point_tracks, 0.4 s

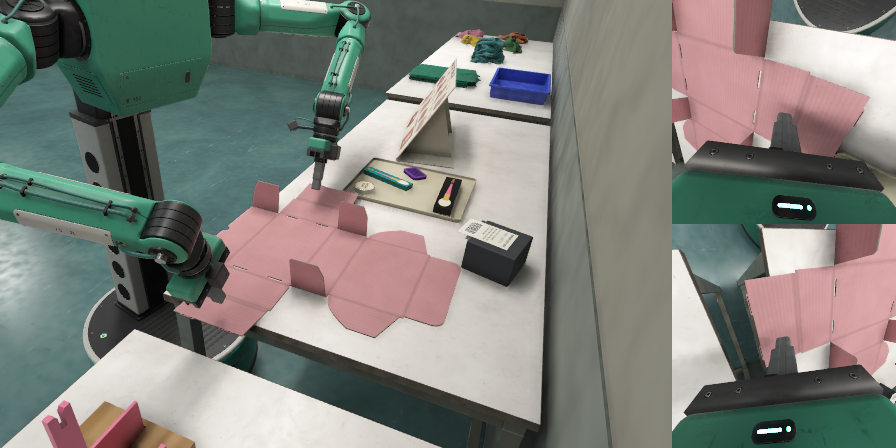R -215 130 838, 11 57 81, 33 -79 51, 0. L -53 -103 1234, -18 97 13, 28 -8 96, 0. Base. Camera 1422, 5 -85 -52
0: (193.0, 261.4, 0.740)
1: (214.2, 299.5, 0.832)
2: (219.2, 289.9, 0.843)
10: (323.5, 139.5, 1.218)
11: (316.5, 184.3, 1.244)
12: (314.1, 184.3, 1.225)
base: (0.000, 0.000, 0.000)

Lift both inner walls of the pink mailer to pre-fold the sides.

0: (192.8, 258.3, 0.750)
1: (206.2, 307.7, 0.826)
2: (216.9, 291.4, 0.849)
10: (326.4, 138.6, 1.223)
11: (323.2, 181.5, 1.276)
12: (318.1, 183.8, 1.240)
